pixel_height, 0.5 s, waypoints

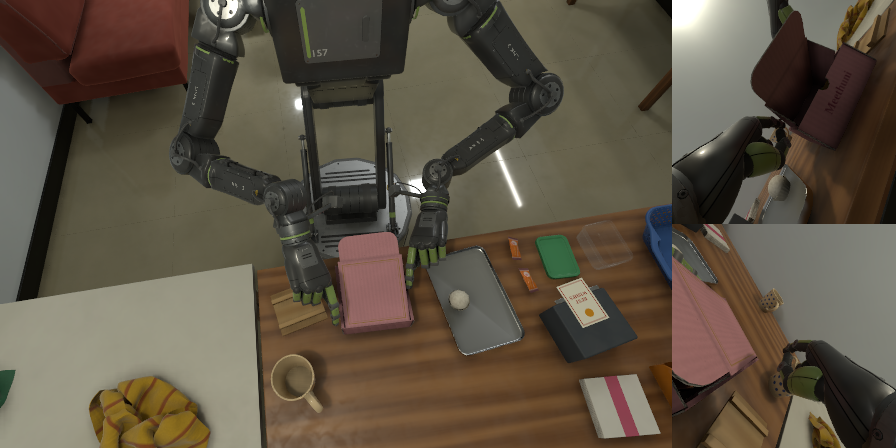R -92 764 212, -12 91 -41, 50 -30 -81, 0, tips 33 78 95, 29 110 121, 5 40 64, -10 37 59, -22 37 55. L 150 829 292, 12 70 -70, 44 60 67, 0, tips 33 -78 94, 30 -112 121, 5 -40 64, -10 -38 59, -22 -38 54. Base. Camera 876, -6 89 45, 100 6 0

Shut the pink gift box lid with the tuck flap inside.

R336312140542501501500t500499500i501500500m500500500r500500500l500500501 L424271047500500500500t500500500i498502500m500500500r500500500l500500500 B500500500
